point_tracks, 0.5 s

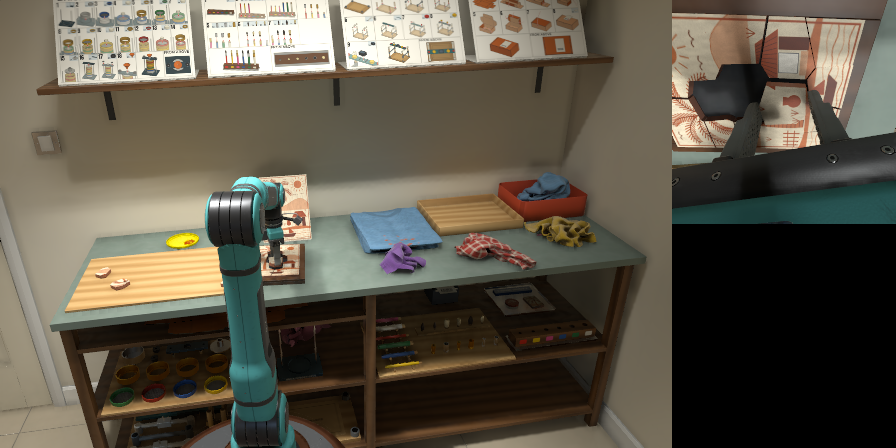R -203 113 1804, 3 91 41, 31 38 -87, 51. Base. Camera 905, -3 -91 -42
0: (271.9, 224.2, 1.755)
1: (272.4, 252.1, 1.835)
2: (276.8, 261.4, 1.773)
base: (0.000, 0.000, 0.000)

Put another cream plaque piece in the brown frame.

0: (271.8, 225.9, 1.757)
1: (272.6, 254.0, 1.835)
2: (276.5, 262.5, 1.778)
